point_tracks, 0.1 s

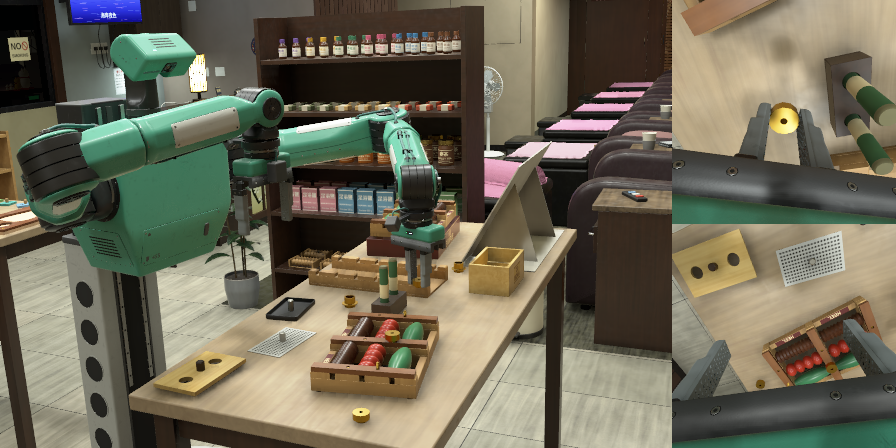R -129 -5 1445, 5 97 24, 58 -22 78, 110. L 174 116 1639, 6 97 25, -67 -15 73, 26. Base. Camera 608, -5 -97 -24
0: (260.8, 155.8, 1.416)
1: (241.5, 228.1, 1.394)
2: (287.3, 212.7, 1.496)
10: (416.3, 223.2, 1.609)
11: (409.8, 276.4, 1.656)
12: (426.2, 280.8, 1.622)
base: (0.000, 0.000, 0.000)

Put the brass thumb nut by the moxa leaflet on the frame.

0: (260.8, 156.0, 1.416)
1: (241.5, 228.3, 1.394)
2: (287.4, 212.8, 1.496)
10: (409.0, 229.5, 1.560)
11: (407.3, 285.7, 1.596)
12: (415.0, 287.5, 1.583)
